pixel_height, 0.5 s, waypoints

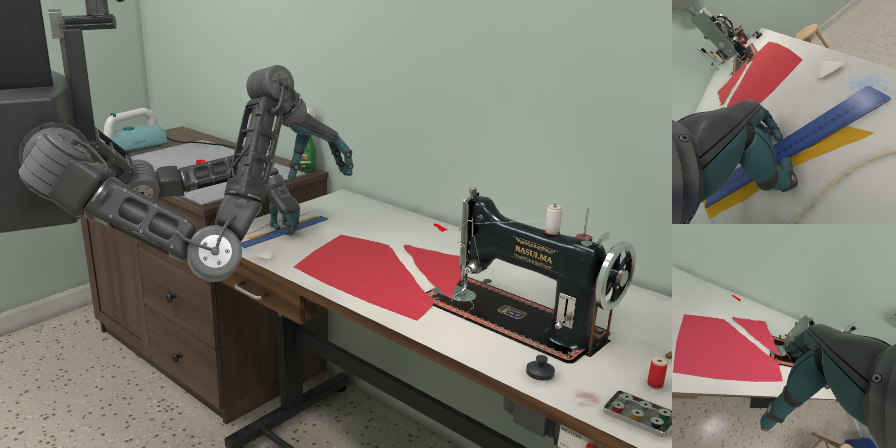R -39 474 1469, 0 100 0, 93 0 36, 96, tips 15 -12 123, 21 106 124, 4 106 125, -12 107 122. L -154 805 1912, 0 100 1, -69 -1 73, 17, tips 17 -24 106, 18 -68 107, 6 -43 69, -10 -40 61. Base. Camera 801, 0 38 93, 100 0 0

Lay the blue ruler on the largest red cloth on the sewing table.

R317170327t500500500i500500500m500500500r500500500 L282230004500500500485t500496499i500505499m500499496r500498496 B500500500
